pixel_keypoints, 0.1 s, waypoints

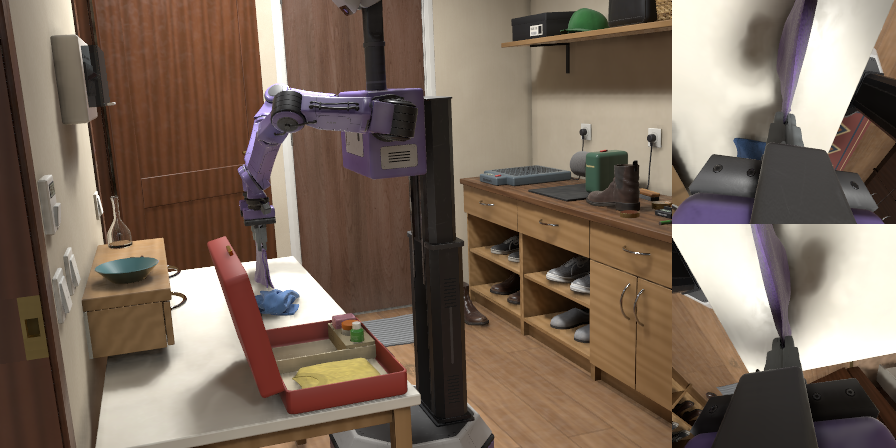R -262 39 2375, 7 98 20, -98 10 -17, 5. L -229 70 2208, 7 98 20, 98 -10 17, 5. Base. Camera 619, -7 -98 -20

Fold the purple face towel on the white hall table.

R412464496417517496412518496 L415477496421534495417535496 B500500500
